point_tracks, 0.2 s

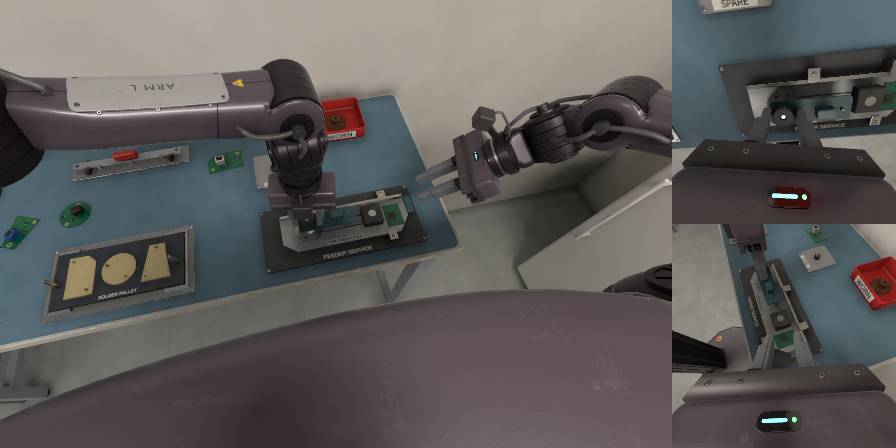R 163 -69 585, -72 29 63, 5 -89 46, 28. L -56 -11 620, 0 46 89, 100 -3 2, 37. Base. Head -14 62. Camera 614, 0 -46 -89
0: (489.7, 158.8, 0.509)
1: (424.1, 196.8, 0.574)
2: (422.0, 175.4, 0.596)
10: (300.5, 182.3, 0.514)
11: (320.8, 217.2, 0.621)
12: (292.0, 218.0, 0.620)
base: (0.000, 0.000, 0.000)
head: (-0.238, 1.089)

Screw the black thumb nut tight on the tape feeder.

0: (489.5, 158.8, 0.509)
1: (424.0, 196.8, 0.574)
2: (421.9, 175.4, 0.596)
10: (300.3, 182.7, 0.515)
11: (311.4, 217.8, 0.621)
12: (301.2, 218.1, 0.621)
